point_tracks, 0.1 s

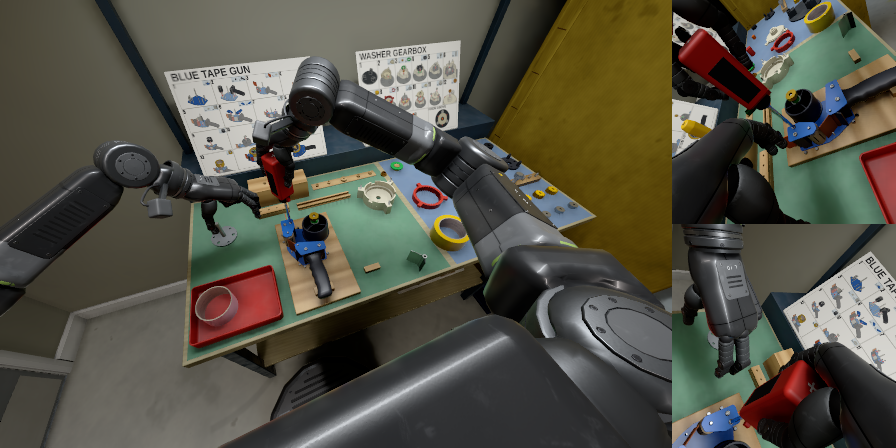R -127 -109 525, 0 64 77, -83 -43 36, 35, tips 22 20 124, 25 71 125, 7 69 125, -10 43 56, -22 42 51. L -239 -9 546, 0 63 78, -83 43 -35, 84, tips 15 3 124, 23 -96 125, 6 -97 125, -10 -40 66, -22 -39 59. Base. Head -22 51. Camera 578, 0 -63 -78
0: (268.1, 124.5, 0.433)
1: (288.6, 179.7, 0.516)
2: (271.0, 171.1, 0.535)
3: (0.022, 0.020, 0.124)
4: (0.025, 0.071, 0.125)
5: (0.007, 0.069, 0.125)
6: (-0.010, 0.043, 0.056)
7: (-0.022, 0.042, 0.051)
10: (214.6, 180.6, 0.452)
11: (212.7, 229.0, 0.528)
12: (255.8, 210.5, 0.564)
13: (0.015, 0.003, 0.124)
14: (0.023, -0.096, 0.125)
15: (0.006, -0.097, 0.125)
16: (-0.010, -0.040, 0.066)
17: (-0.022, -0.039, 0.059)
base: (0.000, 0.000, 0.000)
head: (-0.388, 0.885)

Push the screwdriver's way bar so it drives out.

0: (269.1, 130.0, 0.442)
1: (286.7, 182.2, 0.526)
2: (274.2, 176.1, 0.540)
3: (0.025, 0.070, 0.099)
4: (0.021, 0.045, 0.116)
5: (0.005, 0.045, 0.114)
6: (-0.011, 0.043, 0.056)
7: (-0.021, 0.042, 0.051)
10: (214.6, 180.6, 0.452)
11: (212.7, 229.1, 0.528)
12: (255.8, 210.6, 0.564)
15: (0.006, -0.096, 0.125)
16: (-0.010, -0.040, 0.065)
17: (-0.021, -0.039, 0.059)
